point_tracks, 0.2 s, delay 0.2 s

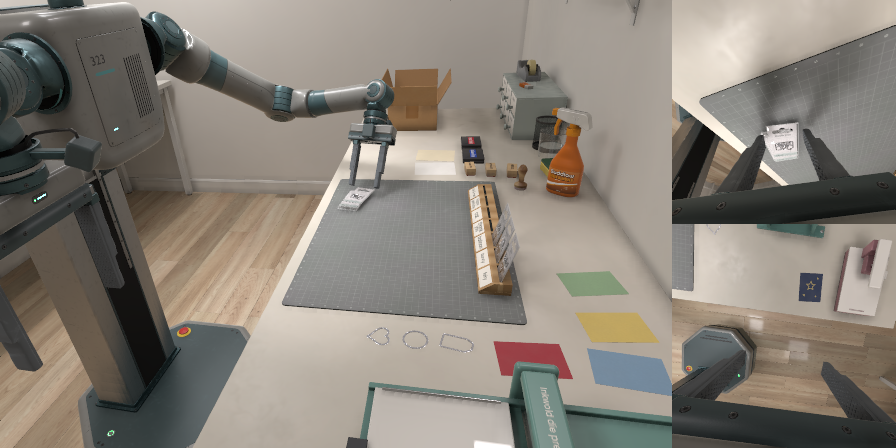R -304 104 520, 7 87 49, -22 49 -84, 128. L 81 -118 1282, -17 99 -4, 91 14 -39, 64. Base. Camera 564, -7 -87 -49
0: (31.5, 223.1, 0.461)
1: (113.4, 275.2, 0.582)
2: (21.8, 361.0, 0.457)
10: (370.3, 140.6, 1.287)
11: (377.3, 183.2, 1.266)
12: (349.9, 180.1, 1.299)
base: (0.000, 0.000, 0.000)

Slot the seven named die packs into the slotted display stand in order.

0: (31.5, 223.0, 0.461)
1: (113.4, 275.2, 0.582)
2: (21.8, 360.8, 0.458)
10: (372.3, 141.2, 1.294)
11: (377.9, 183.4, 1.270)
12: (350.9, 179.9, 1.304)
